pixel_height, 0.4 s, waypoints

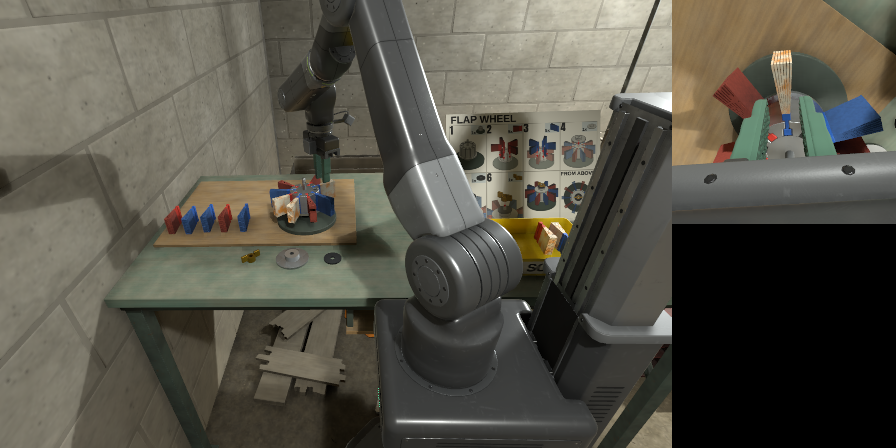R -51 431 921, 0 100 0, 57 0 -82, 25. Base. Camera 558, -2 54 84, 100 3 0

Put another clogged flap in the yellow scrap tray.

R323186092 B500500500
